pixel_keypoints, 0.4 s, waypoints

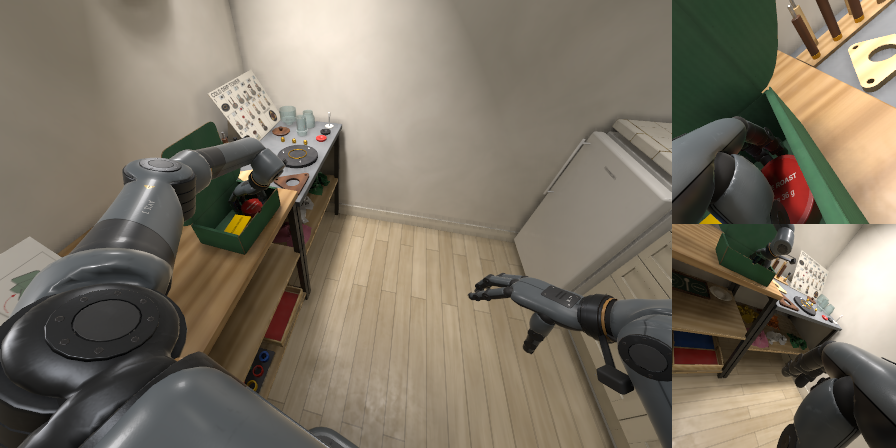R 321 181 490, -9 63 78, -51 -70 51, 96, tips 17 -13 122, 29 106 123, 6 107 125, -18 108 121. L -287 -62 888, -2 70 71, 96 22 -19, 87, tips 16 5 124, 28 -98 125, 6 -99 125, -17 -96 121. Base. Head 29 45. Camera 1401, 0 -71 -70

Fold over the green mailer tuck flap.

R709600500t500500500i500500500m500500500r500500500 L407420478431469479401459482t501501500i500500500m500499500r500497500 B500500500
